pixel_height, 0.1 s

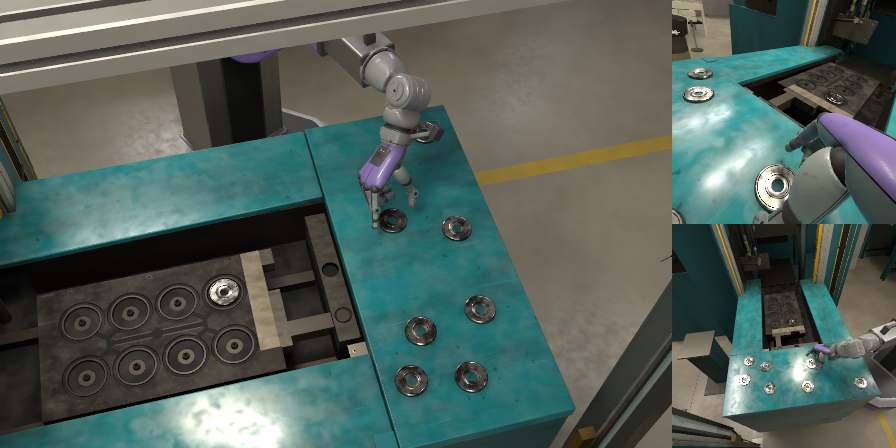R 120 1298 938, 29 89 -35, -80 3 -59, 47, tips 15 2 122, 15 93 122, 6 36 87, -9 31 79, -18 32 70. Base. Camera 1475, 1 82 57, 100 -1 0

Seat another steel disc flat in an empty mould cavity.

R392216161500500500494t500504496i500495496m500500500r500500498l500500501 B500500500
